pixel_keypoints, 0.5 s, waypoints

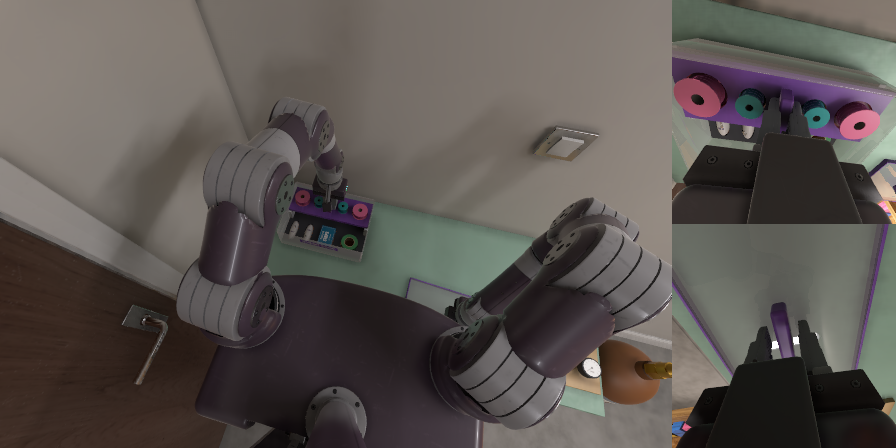R 331 284 878, 1 44 90, 32 -86 41, 36. L -16 -66 981, 1 44 90, 97 23 -12, 13. Base. Camera 1717, 0 -44 -90

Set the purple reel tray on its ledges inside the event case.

R630636500 L493439510497471510491469509 B500500500
